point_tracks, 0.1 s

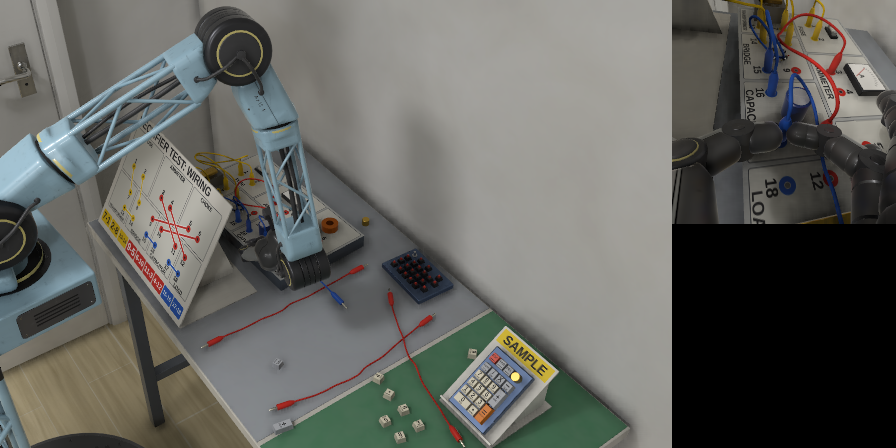R -158 31 1941, -35 -18 92, 88 -39 25, 3, tips 0 -14 157, 30 95 177, 0 12 163, -30 95 176. Base. Camera 1358, 1 -76 -65
0: (280.6, 247.9, 1.831)
1: (260.7, 238.8, 1.939)
2: (269.8, 234.8, 1.944)
3: (0.000, -0.014, 0.157)
4: (0.030, 0.095, 0.177)
5: (0.000, 0.012, 0.163)
6: (-0.030, 0.095, 0.176)
base: (0.000, 0.000, 0.000)

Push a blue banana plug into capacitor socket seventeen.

0: (277.2, 239.5, 1.829)
1: (262.0, 239.6, 1.942)
2: (269.9, 236.0, 1.947)
3: (0.000, 0.004, 0.145)
4: (0.030, 0.094, 0.177)
5: (0.000, -0.019, 0.138)
6: (-0.030, 0.095, 0.177)
